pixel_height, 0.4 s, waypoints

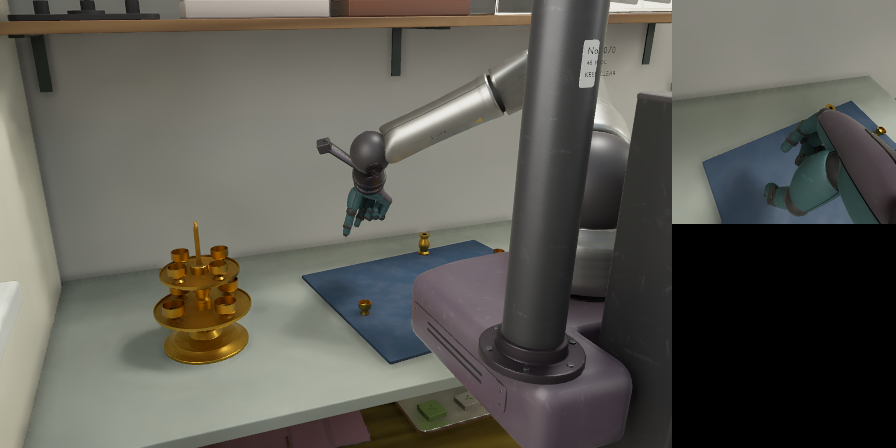R 31 418 1158, -31 94 14, 42 0 91, 26, tips 15 19 124, 15 76 126, 6 43 74, -10 40 66, -21 39 59. Base. Camera 569, 0 34 94, 100 1 0

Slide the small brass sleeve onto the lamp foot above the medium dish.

R401218125511531516499t500500500i500499500m500500500r500500499l500500500 B500500500
